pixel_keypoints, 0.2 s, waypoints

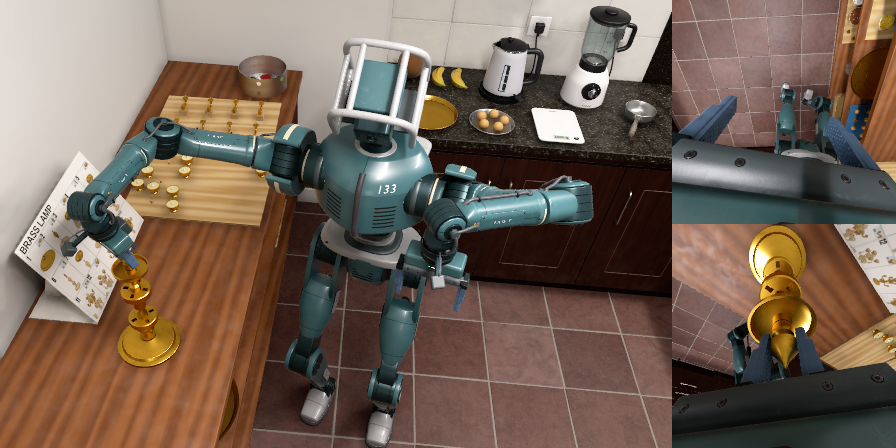R -486 82 1469, 14 57 81, -76 -46 46, 29. L 185 144 1269, -4 73 68, -94 -27 22, 110. Base. Camera 1407, 4 -73 -68

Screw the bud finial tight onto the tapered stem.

R268502507293555503293547497 L599543500 B500500500
